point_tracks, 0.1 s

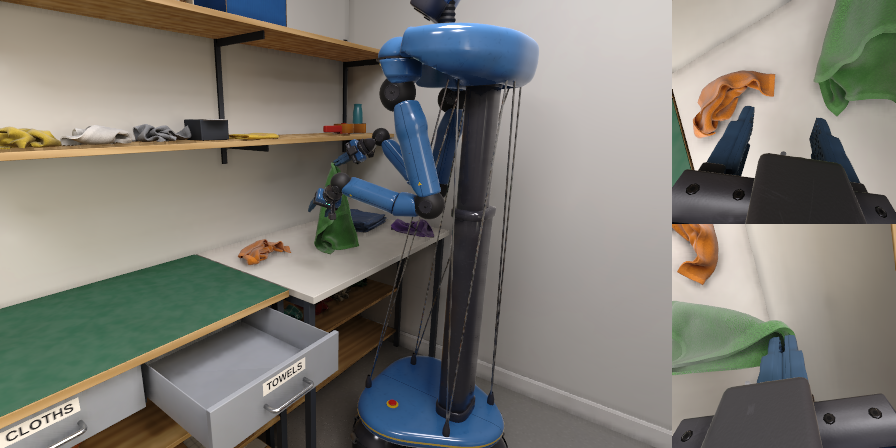R 8 -273 1796, -82 43 38, -39 -90 17, 4. L -69 -54 1614, -39 41 83, 91 28 29, 60. Base. Camera 1383, 1 -97 -25
0: (359.5, 148.1, 1.750)
1: (337.7, 164.0, 1.793)
2: (335.6, 159.3, 1.798)
10: (329.0, 195.6, 1.515)
11: (327.0, 212.4, 1.626)
12: (308.5, 206.5, 1.602)
base: (0.000, 0.000, 0.000)

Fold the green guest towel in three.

0: (360.5, 144.4, 1.751)
1: (337.8, 158.7, 1.795)
2: (336.1, 154.2, 1.798)
10: (328.6, 196.0, 1.517)
11: (327.9, 210.5, 1.633)
12: (309.1, 207.3, 1.608)
